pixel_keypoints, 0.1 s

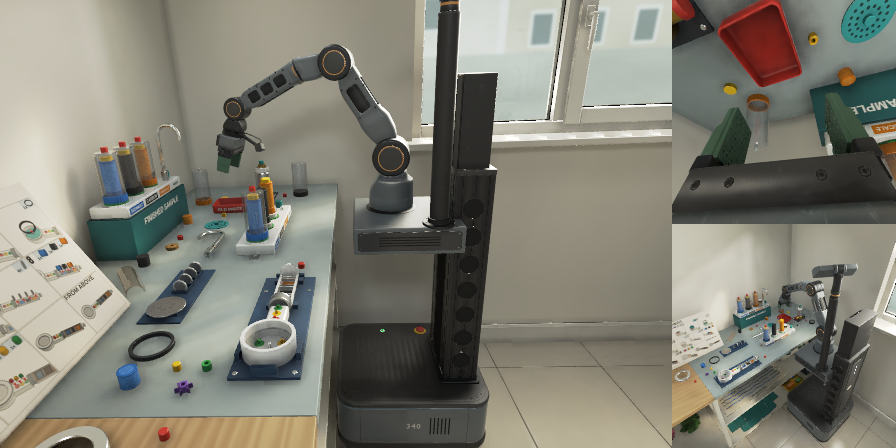R -355 -194 1334, -25 89 37, -15 34 -93, 79. Base. Camera 427, -4 -94 -35

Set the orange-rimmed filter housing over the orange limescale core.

R393362530392408530378417533 B500500500
